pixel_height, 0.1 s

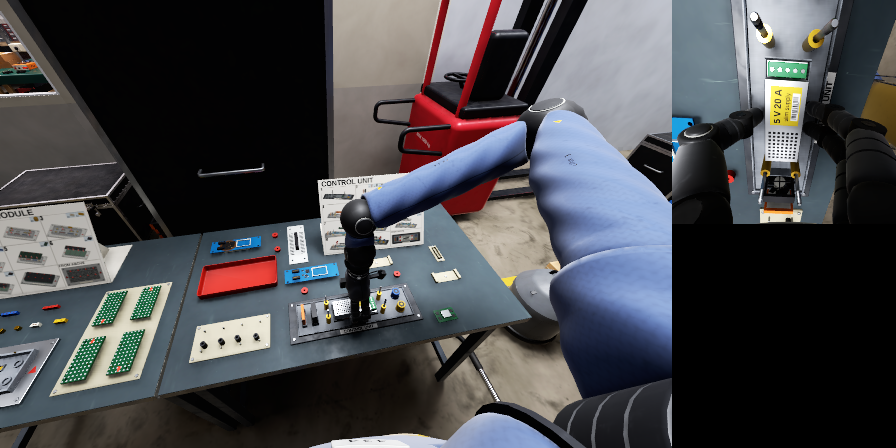R 59 736 402, 0 100 0, 19 0 -98, 55, tips 0 -39 176, 15 38 178, -15 38 178. Base. Head -12 43. Camera 781, 0 68 73, 100 0 0

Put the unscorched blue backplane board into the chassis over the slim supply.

R354303051500500500501t500501500i500500500m500500500 E499500
